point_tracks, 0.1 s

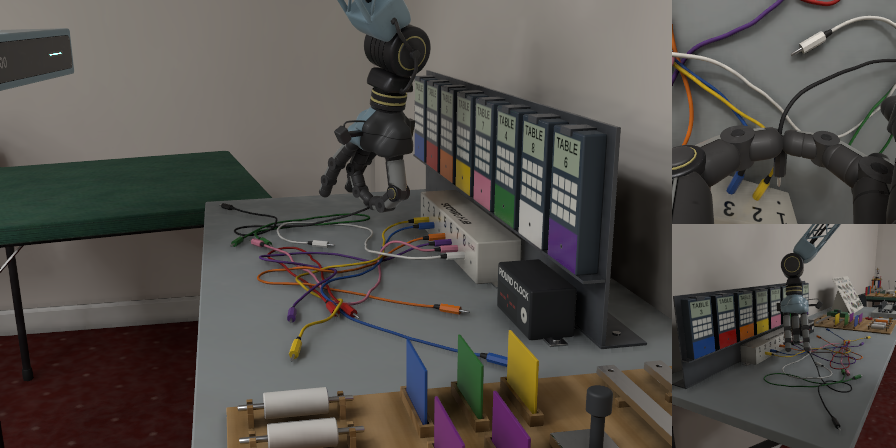R 61 -34 1382, -13 91 40, -59 -40 70, 0, tips 0 -13 158, 30 95 176, 0 8 161, -30 96 175. Base. Camera 411, -3 -96 -27
0: (380.8, 138.6, 1.334)
1: (373.7, 205.9, 1.375)
2: (366.6, 201.6, 1.389)
3: (0.000, -0.013, 0.158)
4: (0.030, 0.095, 0.176)
5: (0.000, 0.008, 0.161)
6: (-0.030, 0.096, 0.175)
base: (0.000, 0.000, 0.000)

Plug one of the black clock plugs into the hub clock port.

0: (389.1, 145.7, 1.271)
1: (380.6, 215.3, 1.315)
2: (374.3, 210.3, 1.330)
3: (0.000, -0.003, 0.152)
5: (0.000, -0.007, 0.151)
6: (-0.030, 0.096, 0.176)
base: (0.000, 0.000, -0.001)
